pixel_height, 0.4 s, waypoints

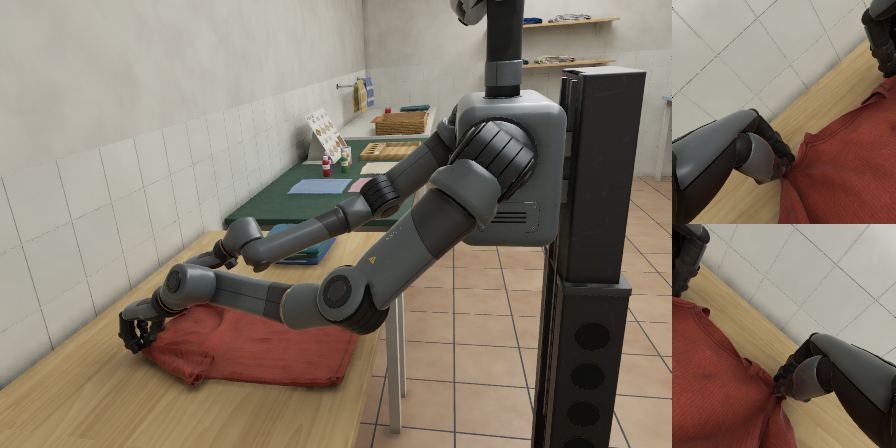R -402 557 1119, -28 96 2, -96 -28 10, 0, tips 17 40 125, 24 54 126, 6 49 124, -13 47 121. L -447 552 912, -26 96 8, 91 27 -31, 0, tips 14 -41 123, 23 -47 124, 6 -49 125, -13 -48 121. Base. Camera 586, -2 33 94, 100 7 0

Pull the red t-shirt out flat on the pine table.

R191295030500500500500t504530486i499482492m500496497r500505500 L142340035t506476488i499511494m500506495r500496501 B500500500
